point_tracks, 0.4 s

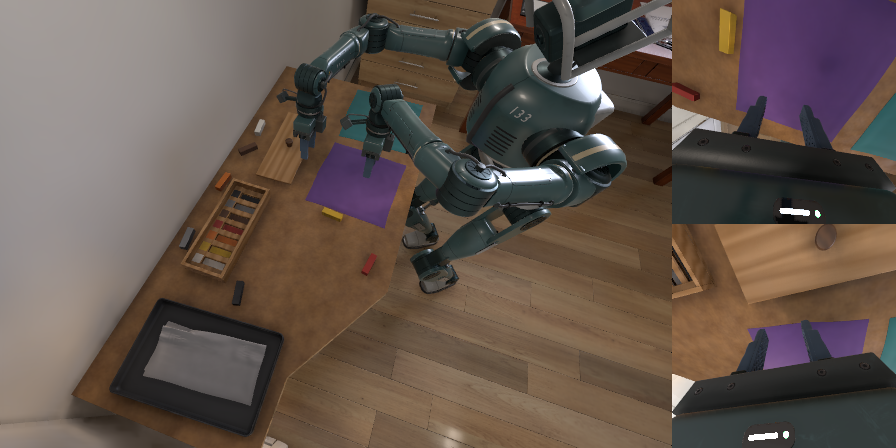R -82 -219 929, -9 62 78, 30 -73 61, 47. L 95 -161 901, -10 62 78, 30 -73 62, 48. Base. Camera 808, 5 -48 -88
0: (308.1, 111.4, 0.835)
1: (302.8, 154.9, 0.908)
2: (310.9, 141.4, 0.949)
10: (377.1, 130.2, 0.808)
11: (371.3, 159.0, 0.922)
12: (365.7, 173.6, 0.880)
base: (0.000, 0.000, 0.000)

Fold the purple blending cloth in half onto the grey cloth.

0: (321.9, 120.6, 0.837)
1: (316.0, 162.2, 0.919)
2: (325.5, 144.8, 0.958)
10: (391.1, 141.5, 0.809)
11: (385.6, 164.1, 0.930)
12: (378.5, 182.8, 0.889)
